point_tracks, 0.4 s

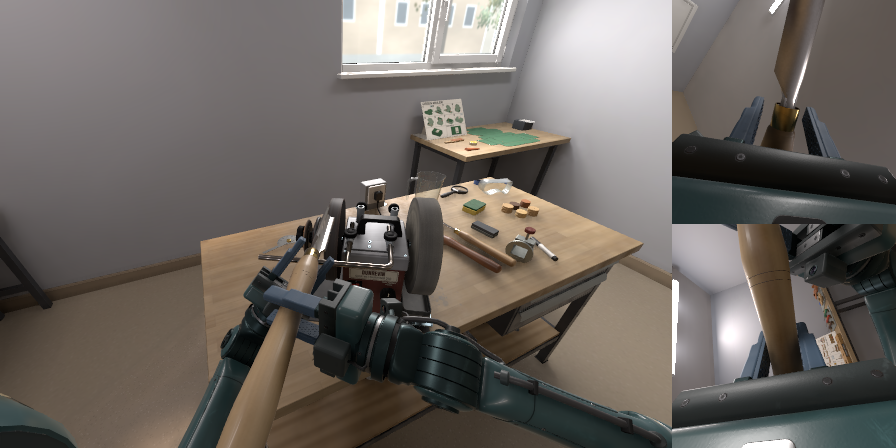R -77 108 362, -91 -20 36, -1 89 45, 31. L -37 51 467, 60 -79 -12, -80 -59 -14, 48. Base. Head 16 32. Camera 638, 0 -84 -54
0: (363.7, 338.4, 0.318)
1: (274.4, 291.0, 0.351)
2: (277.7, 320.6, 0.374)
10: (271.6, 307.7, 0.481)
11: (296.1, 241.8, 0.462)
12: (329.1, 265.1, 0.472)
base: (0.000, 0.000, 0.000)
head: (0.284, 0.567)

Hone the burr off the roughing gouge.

0: (363.9, 338.5, 0.318)
1: (275.4, 300.1, 0.356)
2: (276.8, 311.6, 0.366)
10: (271.6, 307.8, 0.480)
11: (308.0, 250.2, 0.465)
12: (317.7, 257.0, 0.467)
